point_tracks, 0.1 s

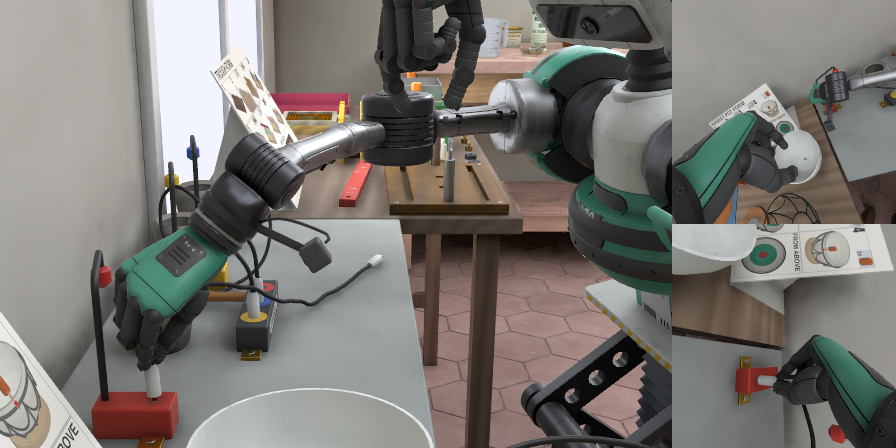R -188 134 920, -33 78 53, -61 25 -75, 0, tips 15 38 125, 16 55 126, 6 44 70, -10 41 62, -22 39 56. L 77 -108 754, 1 95 30, 99 -6 15, 16, tips 15 -26 125, 15 -68 125, 6 -44 74, -9 -40 66, -21 -39 59. Base. Camera 1343, -1 -95 -30
0: (178.5, 265.3, 0.857)
1: (157.8, 351.1, 0.927)
2: (142.8, 358.1, 0.912)
3: (0.015, 0.038, 0.125)
4: (0.016, 0.055, 0.126)
5: (0.006, 0.044, 0.070)
6: (-0.010, 0.041, 0.062)
7: (-0.022, 0.039, 0.056)
10: (429.9, -56.7, 0.719)
11: (447.6, 92.7, 0.757)
12: (406.3, 94.3, 0.752)
13: (0.015, -0.026, 0.125)
14: (0.015, -0.068, 0.125)
15: (0.006, -0.044, 0.074)
16: (-0.009, -0.040, 0.066)
17: (-0.021, -0.039, 0.059)
base: (0.000, 0.000, 0.000)

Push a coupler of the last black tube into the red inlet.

0: (179.5, 275.2, 0.860)
1: (159.5, 359.9, 0.931)
2: (144.5, 367.1, 0.916)
3: (0.016, 0.050, 0.122)
4: (0.018, 0.044, 0.123)
5: (0.006, 0.044, 0.069)
7: (-0.021, 0.039, 0.056)
10: (428.9, -55.8, 0.718)
11: (446.7, 93.6, 0.757)
12: (405.5, 95.2, 0.751)
14: (0.016, -0.068, 0.126)
